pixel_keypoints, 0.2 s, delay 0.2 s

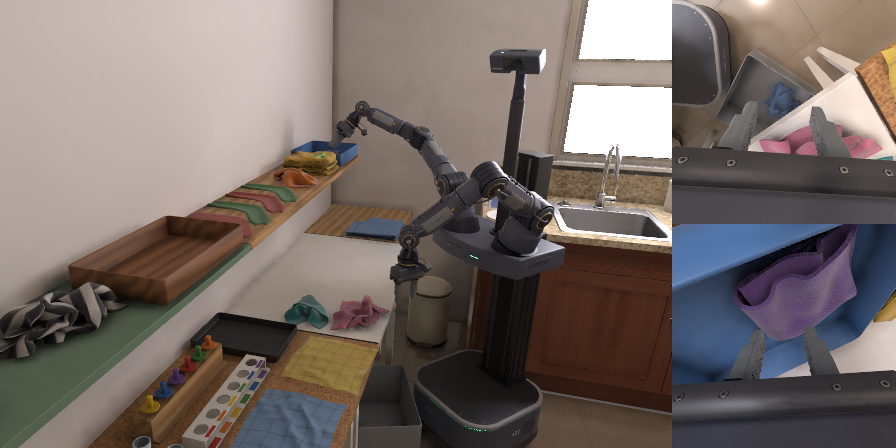R -16 -385 2400, -65 74 18, -32 -5 -95, 40. L 240 254 1706, -1 95 32, -86 16 -49, 55. Base. Camera 1670, 1 -94 -33

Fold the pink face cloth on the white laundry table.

R516337486504369494499367488 L570560500 B500500500
